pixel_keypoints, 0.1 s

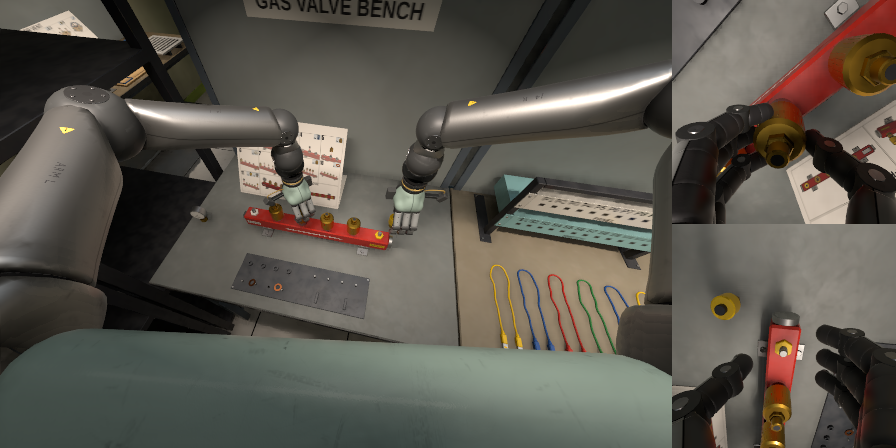R 186 -14 686, -1 55 84, -3 84 -55, 56, tips 0 -37 145, 23 36 147, 0 36 147, -23 36 147. L -118 -43 758, 0 53 85, -54 -71 45, 37, tips 0 25 144, 23 -18 145, 0 -30 147, -23 -17 145. Base. Head 2 57. Camera 747, 0 -54 -84

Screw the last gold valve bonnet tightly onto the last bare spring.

R572452500559475504562510497t500499500i500500499m500500500r500500500 L458445507461474502467487511t500476491i500508498m500526492r500510497 B500500500
